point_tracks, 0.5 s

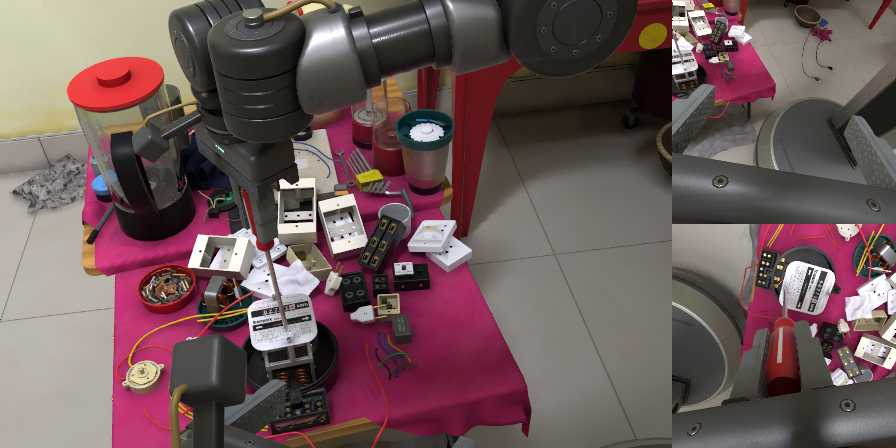R -80 -1 784, 8 75 66, -61 -48 63, 20. L 14 120 438, 43 -17 89, 90 18 -40, 110. Camera 808, -9 -75 -66
0: (238.7, 124.9, 0.705)
1: (268.6, 231.1, 0.771)
2: (247.2, 212.5, 0.796)
10: (248.9, 542.9, 0.332)
11: (467.3, 464.7, 0.412)
12: (262.4, 398.9, 0.464)

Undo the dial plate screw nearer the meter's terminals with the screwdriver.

0: (237.3, 122.9, 0.709)
1: (256.5, 225.3, 0.780)
2: (257.6, 212.8, 0.795)
10: (248.8, 542.8, 0.332)
11: (467.1, 464.5, 0.412)
12: (262.3, 398.8, 0.464)
